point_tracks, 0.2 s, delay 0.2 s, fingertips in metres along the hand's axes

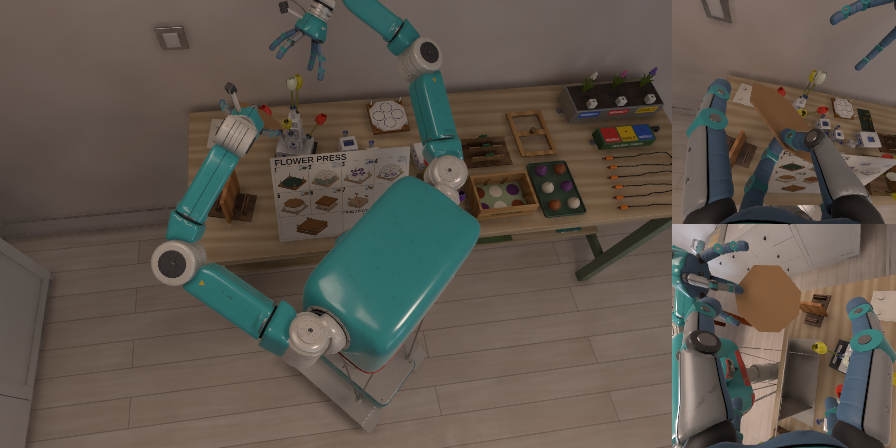R -107 -422 1214, -48 81 33, 40 -13 91, 126, tips 0 -82 117, 83 0 117, 0 83 117, -83 0 117. L -215 -265 1159, -3 -39 92, 50 -80 -32, 0, tips 0 4 122, 76 0 122, 0 -6 122, -76 0 122. Base. Camera 1390, 4 -45 -89
0: (315.5, 18.4, 1.175)
1: (280.0, 56.9, 1.148)
2: (307.0, 67.2, 1.280)
3 thumb: (0.000, -0.082, 0.117)
4 index: (0.083, 0.000, 0.117)
5 middle: (0.000, 0.083, 0.117)
6 ring: (-0.083, 0.000, 0.117)
10: (241.9, 126.5, 1.048)
11: (251.1, 113.6, 1.155)
12: (247.6, 120.6, 1.162)
13 thumb: (0.000, 0.004, 0.122)
14 index: (0.076, 0.000, 0.122)
15 middle: (0.000, -0.006, 0.122)
16 ring: (-0.076, 0.000, 0.122)
base: (0.000, 0.000, 0.000)

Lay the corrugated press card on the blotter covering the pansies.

0: (314.3, 17.9, 1.171)
1: (278.6, 56.1, 1.143)
2: (305.5, 66.9, 1.276)
5 middle: (0.000, 0.082, 0.117)
10: (242.1, 126.4, 1.048)
11: (251.3, 113.4, 1.155)
12: (247.7, 120.4, 1.161)
13 thumb: (0.000, -0.023, 0.097)
14 index: (0.075, 0.000, 0.122)
15 middle: (0.000, 0.032, 0.082)
base: (0.000, 0.000, -0.001)
